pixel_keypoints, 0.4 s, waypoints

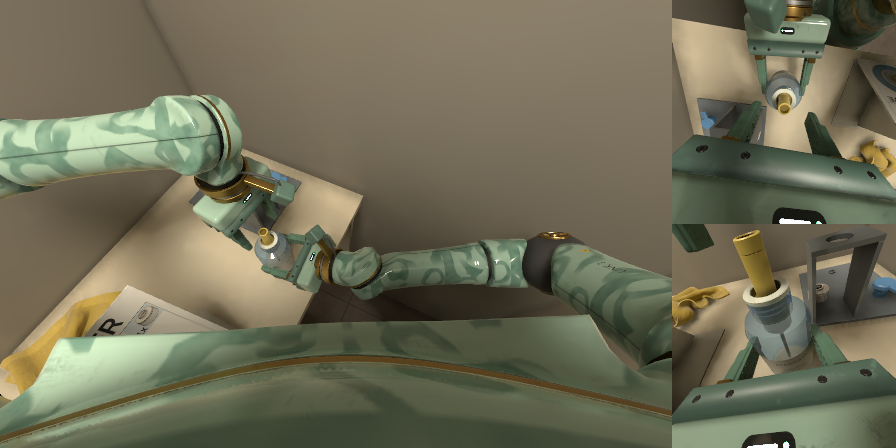R -129 64 560, -87 -11 48, 35 -83 44, 68. L -139 7 461, 6 50 86, -51 76 -41, 62. Base. Camera 587, 0 -47 -88

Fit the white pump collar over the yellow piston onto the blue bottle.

R487557500432568503448519498 L378426529402523508415467527 B500500500
